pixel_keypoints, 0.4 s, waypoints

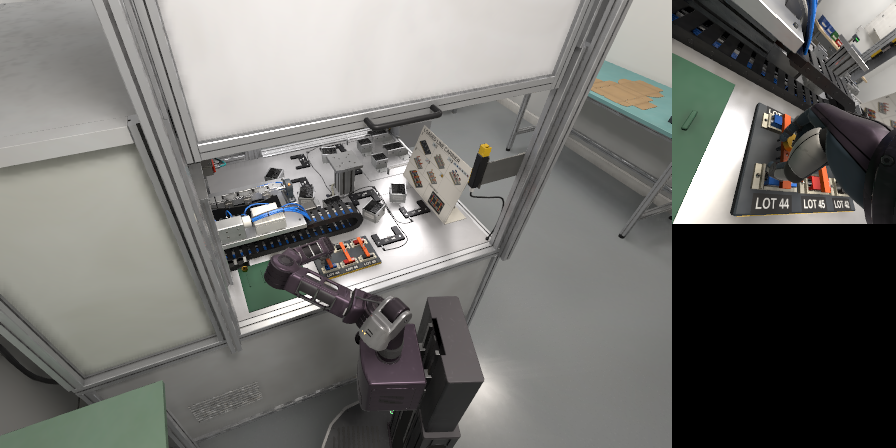R -55 145 1569, 0 72 69, 1 -69 72, 21, tips 12 15 104, 13 60 105, 6 36 62, -8 34 56, -18 33 50. Base. Camera 1252, 0 -72 -69

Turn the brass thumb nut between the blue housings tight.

R490517505491555502491541508t500500500i498508500m500500500r500500500l500500500 B500500500
